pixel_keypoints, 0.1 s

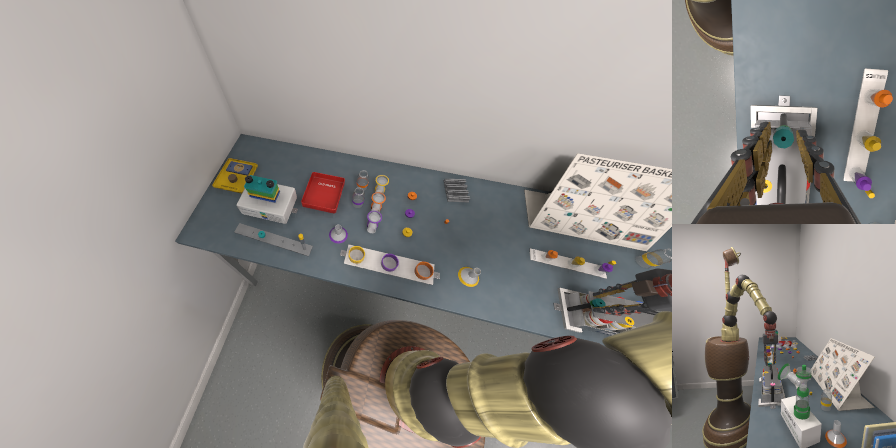R 796 231 734, 1 47 88, 17 -87 46, 34. Base. Camera 893, 0 -47 -88

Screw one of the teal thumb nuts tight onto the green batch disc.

R810601501771629500761601501 B500500500
